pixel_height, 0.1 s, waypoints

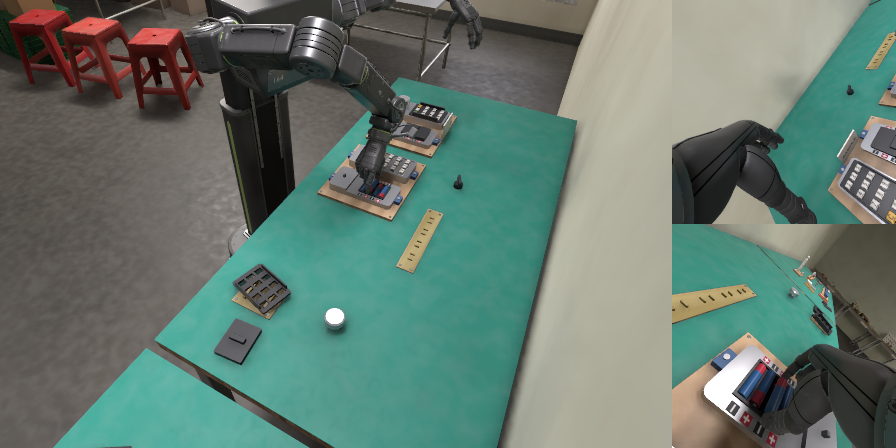R 102 722 852, 0 100 0, -47 0 -88, 30, tips 13 10 104, 13 66 105, 5 38 52, -9 36 47, -18 35 43. L 371 499 1252, 0 100 0, -69 0 73, 81, tips 13 10 103, 18 -89 104, 3 -90 105, -11 -90 102, -24 -88 86. Base. Camera 763, 0 72 70, 100 0 0

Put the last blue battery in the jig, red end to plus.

R371184039500499500486t500501500i500499500m500500500r500500500l501499501 L458039265500500500500 B500500500
